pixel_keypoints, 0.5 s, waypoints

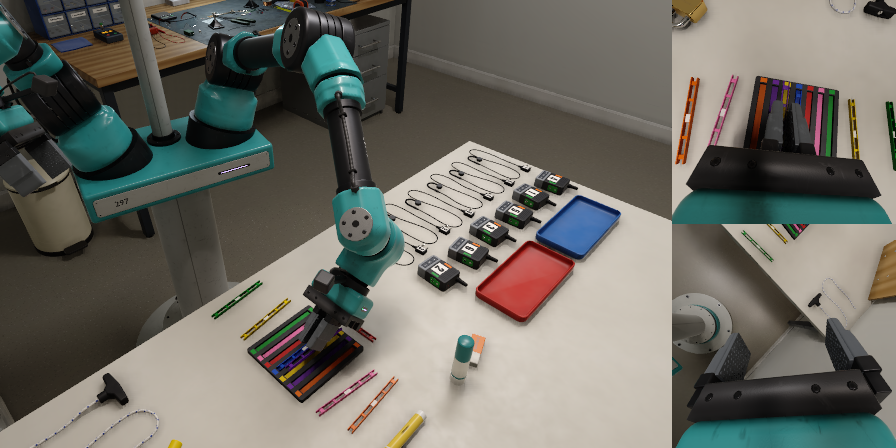R -443 -75 763, 53 77 35, 13 34 -93, 94. L -37 186 810, -54 84 -4, -71 -43 56, 8. Camera 698, -1 -79 -61

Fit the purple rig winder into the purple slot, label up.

R150324500 L522593501479681499487691504
